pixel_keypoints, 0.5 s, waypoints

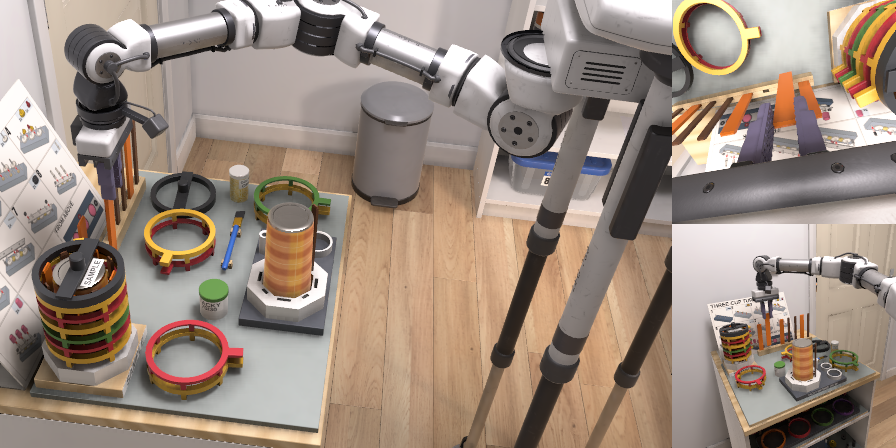R -342 -58 1235, -8 76 64, -9 64 -77, 21. Base. Camera 1005, 8 -76 -64

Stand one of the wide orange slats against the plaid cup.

R392377453394472450391485462 B500500500
